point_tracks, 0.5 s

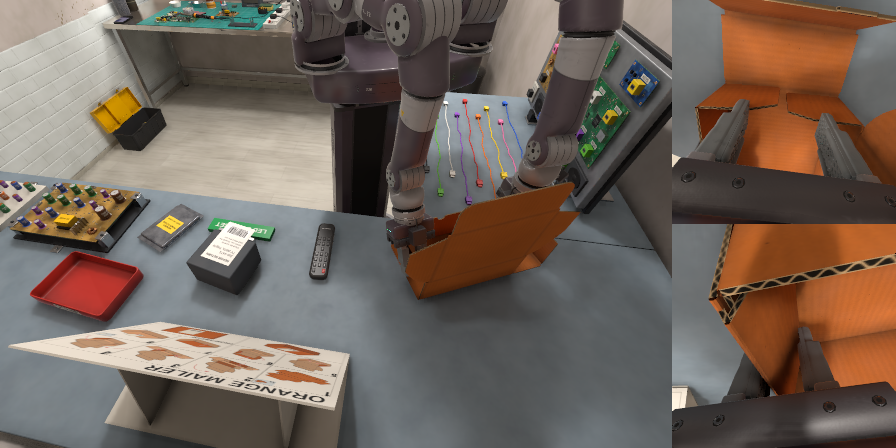R 181 100 733, 17 91 38, 96 -25 16, 30. L 402 9 748, 2 66 75, 22 73 -65, 69. Base. Camera 659, -2 -66 -75
0: (408.3, 219.0, 0.687)
1: (402.5, 268.8, 0.729)
2: (422.2, 263.1, 0.737)
10: (525.5, 189.3, 0.659)
11: (514.6, 241.0, 0.719)
12: (493.4, 213.5, 0.777)
base: (0.000, 0.000, 0.000)

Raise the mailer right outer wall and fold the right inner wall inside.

0: (404.4, 222.6, 0.702)
1: (399.1, 272.6, 0.737)
2: (418.2, 267.4, 0.746)
10: (523.9, 192.8, 0.667)
11: (512.8, 243.4, 0.729)
12: (491.9, 215.5, 0.787)
